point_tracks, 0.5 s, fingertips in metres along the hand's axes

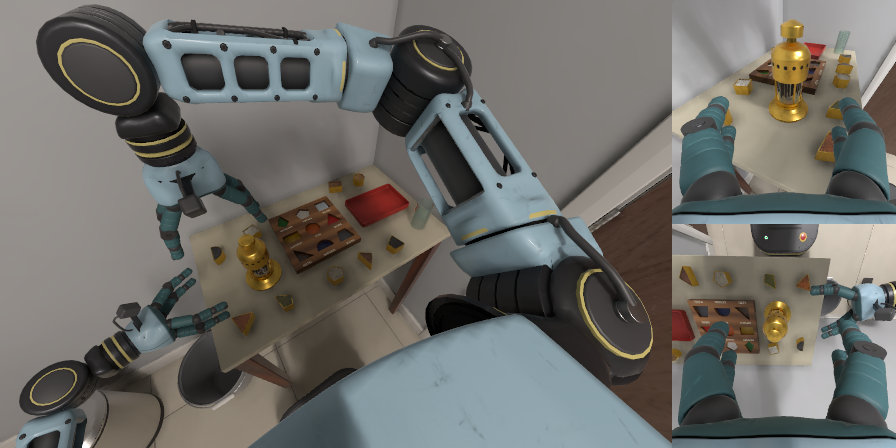R -191 2 361, 0 64 77, -84 42 -35, 112, tips 19 -65 131, 19 65 131, -19 65 131, -19 -65 131. L -294 157 500, 57 -43 70, 81 46 -38, 112, tips 19 65 131, 19 -66 131, -19 -66 131, -19 66 131. Base. Head -33 50. Camera 588, 0 -64 -77
0: (176.2, 161.3, 0.269)
1: (256.1, 208.2, 0.384)
2: (172.4, 242.7, 0.339)
3 thumb: (0.019, -0.065, 0.131)
4 index: (0.019, 0.065, 0.131)
5 middle: (-0.019, 0.065, 0.131)
6 ring: (-0.019, -0.065, 0.131)
10: (139.8, 335.3, 0.417)
11: (221.3, 311.3, 0.476)
12: (186.8, 277.2, 0.525)
13 thumb: (0.019, 0.065, 0.131)
14 index: (0.019, -0.066, 0.131)
15 middle: (-0.019, -0.066, 0.131)
16 ring: (-0.019, 0.066, 0.131)
base: (0.000, 0.000, 0.000)
head: (-0.576, 0.881)

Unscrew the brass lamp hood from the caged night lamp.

0: (201.7, 175.1, 0.336)
1: (256.1, 218.8, 0.438)
2: (204.3, 232.1, 0.418)
3 thumb: (0.019, -0.045, 0.132)
4 index: (0.019, 0.044, 0.132)
5 middle: (-0.019, 0.044, 0.132)
6 ring: (-0.019, -0.044, 0.132)
10: (139.8, 335.3, 0.417)
11: (216.4, 306.4, 0.482)
12: (190.9, 281.2, 0.519)
13 thumb: (0.019, 0.048, 0.131)
14 index: (0.019, -0.047, 0.132)
15 middle: (-0.019, -0.047, 0.132)
16 ring: (-0.019, 0.047, 0.132)
